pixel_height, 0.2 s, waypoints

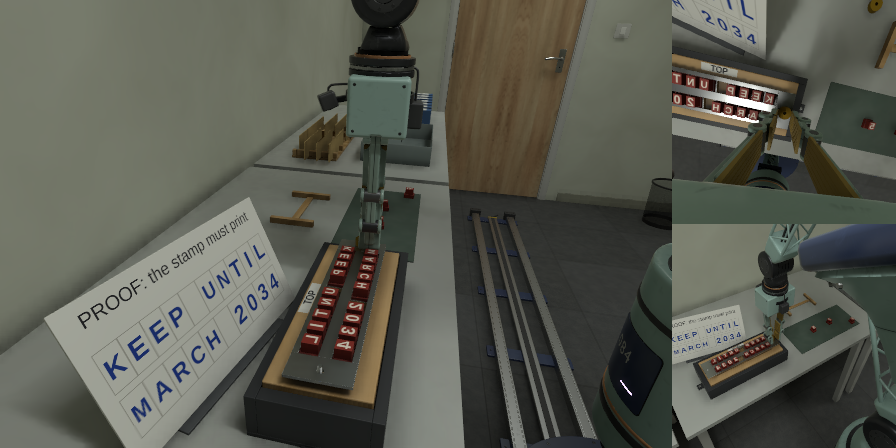R 63 303 608, 0 100 0, 13 0 99, 25. Base. Camera 413, 1 43 90, 100 -3 0

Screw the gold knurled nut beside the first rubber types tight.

R369229110500500500510 B500500500
